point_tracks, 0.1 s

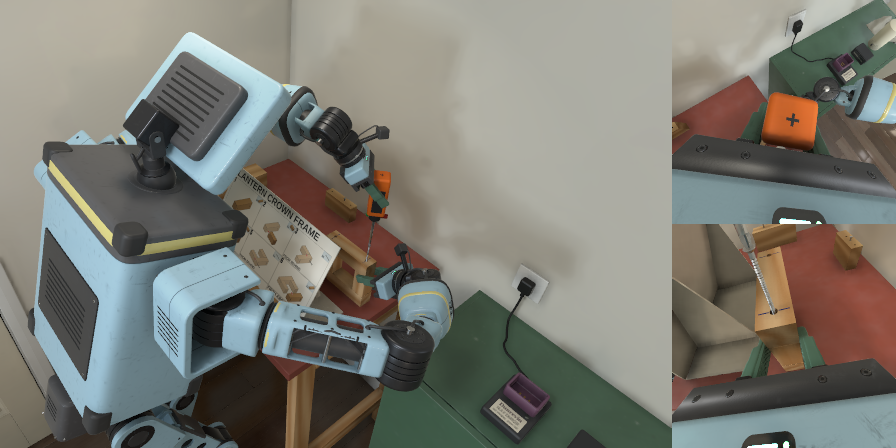R 82 134 1343, -63 -7 77, 73 -40 56, 37. L 109 -66 1181, 58 65 49, -8 64 -76, 42. Base. Camera 1072, 8 -76 -65
0: (399.2, 280.8, 1.251)
1: (358.5, 278.7, 1.327)
2: (373.5, 268.9, 1.359)
10: (353.2, 157.6, 1.122)
11: (381.9, 202.7, 1.157)
12: (382.0, 186.8, 1.204)
base: (0.000, 0.000, 0.000)

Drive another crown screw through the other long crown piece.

0: (399.2, 280.8, 1.251)
1: (363.4, 275.5, 1.337)
2: (368.6, 272.0, 1.349)
10: (351.9, 164.8, 1.133)
11: (380.4, 207.9, 1.172)
12: (380.6, 194.5, 1.212)
